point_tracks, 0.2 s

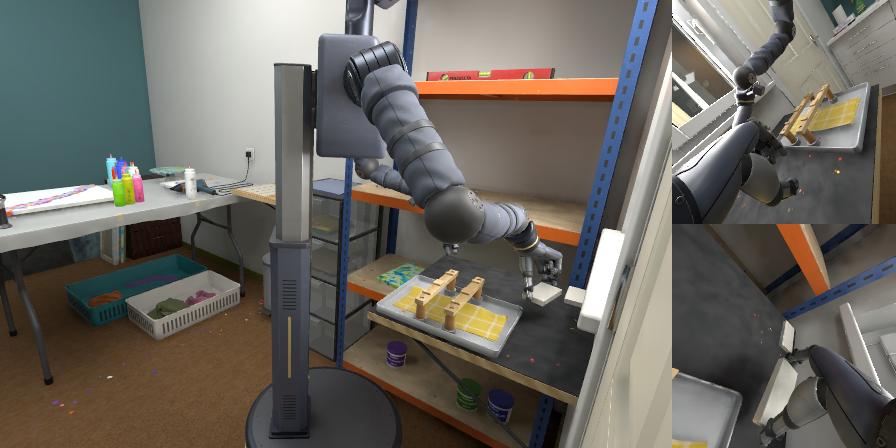R 509 163 916, 19 98 3, 79 -17 58, 96, tips 15 -11 123, 24 105 124, 6 103 125, -10 43 56, -22 42 50. L 350 80 1118, 0 99 -15, -10 15 98, 21, tips 15 -22 124, 15 -72 125, 7 -43 74, -10 -40 66, -21 -39 60. Base. Camera 482, 4 -96 -29
0: (531.0, 241.3, 0.912)
1: (527.8, 295.1, 0.882)
2: (549.7, 282.4, 0.950)
3: (0.015, -0.011, 0.123)
4: (0.024, 0.105, 0.124)
5: (0.006, 0.103, 0.125)
6: (-0.010, 0.043, 0.056)
7: (-0.022, 0.042, 0.050)
10: (448.2, 210.6, 1.136)
11: (447.4, 250.0, 1.138)
12: (452.9, 248.9, 1.098)
13: (0.015, -0.022, 0.124)
14: (0.015, -0.072, 0.125)
15: (0.007, -0.043, 0.074)
16: (-0.010, -0.040, 0.066)
17: (-0.021, -0.039, 0.060)
base: (0.000, 0.000, 0.000)

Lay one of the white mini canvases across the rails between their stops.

0: (524.0, 235.0, 0.907)
1: (516.8, 287.5, 0.883)
2: (544.1, 279.1, 0.930)
3: (0.015, 0.006, 0.127)
4: (0.024, 0.098, 0.127)
5: (0.006, 0.095, 0.126)
6: (-0.011, 0.043, 0.056)
10: (448.1, 210.6, 1.136)
11: (447.4, 249.9, 1.138)
12: (452.8, 248.9, 1.098)
14: (0.014, -0.072, 0.125)
15: (0.007, -0.044, 0.074)
